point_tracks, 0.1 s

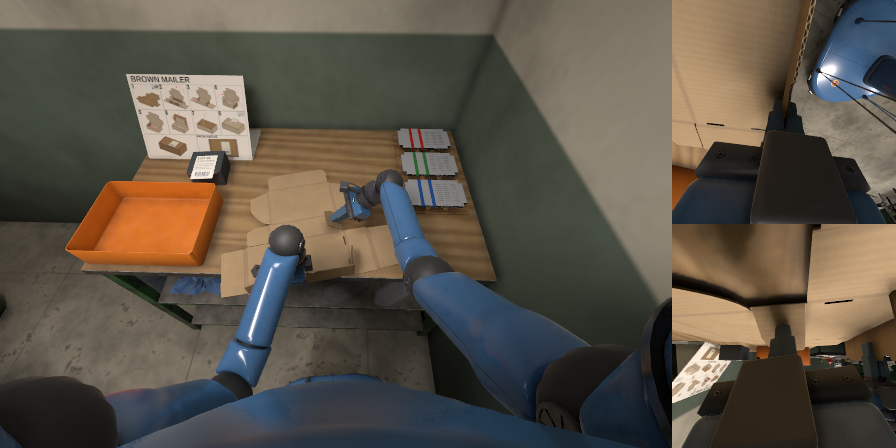R -1 -20 924, -67 42 61, 18 89 -42, 0. L -108 158 812, 0 54 84, 19 83 -53, 7. Base. Head -3 56. Camera 1626, 0 -56 -83
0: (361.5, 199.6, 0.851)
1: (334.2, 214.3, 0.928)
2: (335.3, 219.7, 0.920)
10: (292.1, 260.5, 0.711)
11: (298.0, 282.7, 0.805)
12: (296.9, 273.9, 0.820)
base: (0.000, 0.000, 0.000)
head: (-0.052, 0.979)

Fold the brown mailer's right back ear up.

0: (356.6, 203.7, 0.866)
1: (329.6, 213.4, 0.952)
2: (331.6, 228.1, 0.925)
10: (292.6, 259.4, 0.717)
11: (298.2, 281.3, 0.811)
12: (297.5, 274.8, 0.822)
